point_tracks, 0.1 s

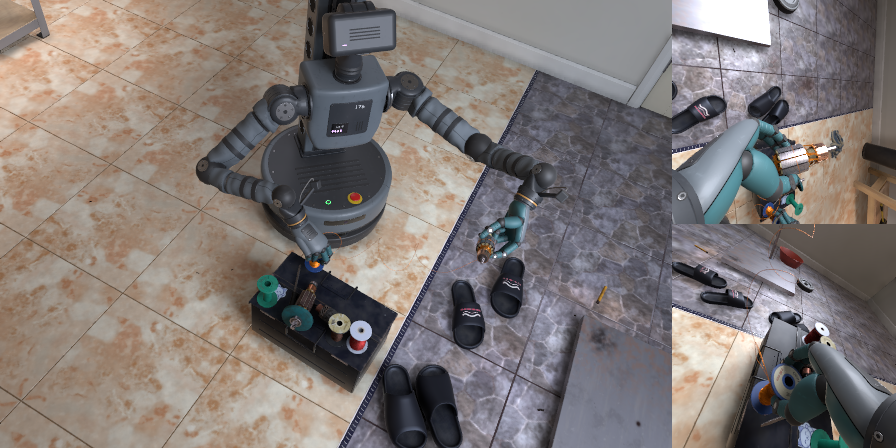R -54 86 1625, -2 54 84, 72 59 -36, 28, tips 15 24 123, 24 70 125, 7 65 125, -10 41 57, -21 41 52. L 369 49 1403, -91 38 -17, -29 -88 -38, 34, tips 14 -22 124, 23 -72 125, 5 -70 125, -10 -43 56, -22 -42 51. Camera 1595, 11 -62 -78
0: (315.5, 231.0, 1.524)
1: (310.0, 248.0, 1.633)
2: (322.0, 258.3, 1.616)
3: (0.015, 0.024, 0.123)
4: (0.024, 0.070, 0.125)
5: (0.007, 0.065, 0.125)
6: (-0.010, 0.041, 0.057)
7: (-0.021, 0.041, 0.052)
10: (527.2, 224.6, 1.423)
11: (483.3, 233.3, 1.393)
12: (487.6, 252.5, 1.414)
13: (0.014, -0.022, 0.124)
14: (0.023, -0.072, 0.125)
15: (0.005, -0.070, 0.125)
16: (-0.010, -0.043, 0.056)
17: (-0.022, -0.042, 0.051)

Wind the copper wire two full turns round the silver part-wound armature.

0: (309.4, 223.4, 1.490)
1: (306.0, 243.0, 1.597)
2: (313.9, 250.5, 1.585)
3: (0.017, 0.047, 0.117)
4: (0.022, 0.055, 0.121)
5: (0.006, 0.052, 0.120)
6: (-0.011, 0.041, 0.057)
7: (-0.021, 0.040, 0.052)
10: (527.3, 224.3, 1.436)
11: (485.5, 236.5, 1.404)
12: (488.2, 250.1, 1.421)
13: (0.018, -0.057, 0.112)
14: (0.021, -0.054, 0.120)
15: (0.006, -0.053, 0.119)
16: (-0.011, -0.043, 0.056)
17: (-0.021, -0.041, 0.052)
